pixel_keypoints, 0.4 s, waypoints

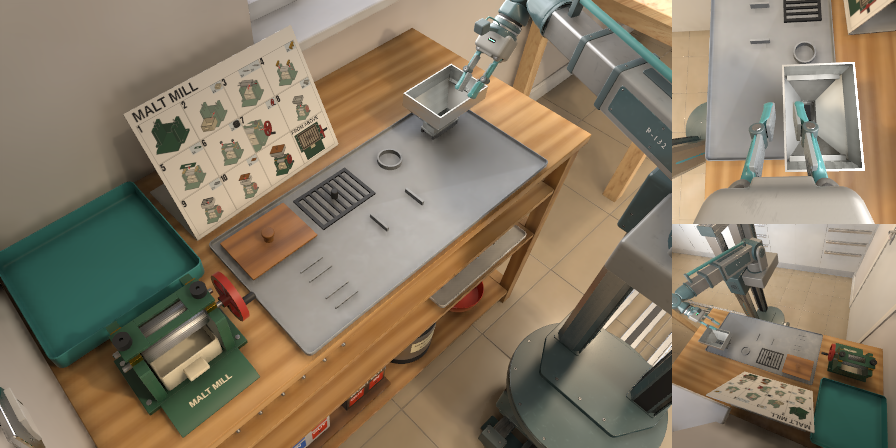R 298 -306 1248, -47 81 36, -66 -59 46, 23. Base. Camera 970, -1 -61 -79

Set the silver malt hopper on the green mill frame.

R657247526632323527621311524 B500500500
